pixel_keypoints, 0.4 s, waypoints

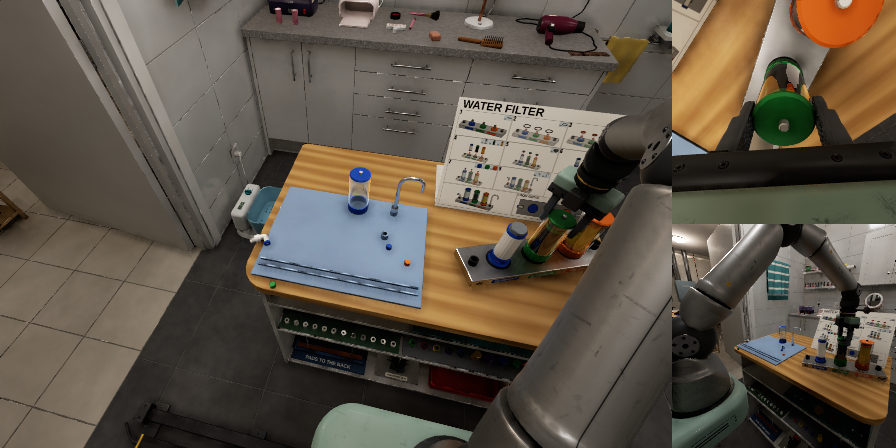R 498 -2 734, 0 64 77, 59 62 -52, 56. Base. Camera 713, 0 -64 -77

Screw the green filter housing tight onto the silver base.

R752438500713481501729514498 B500500500
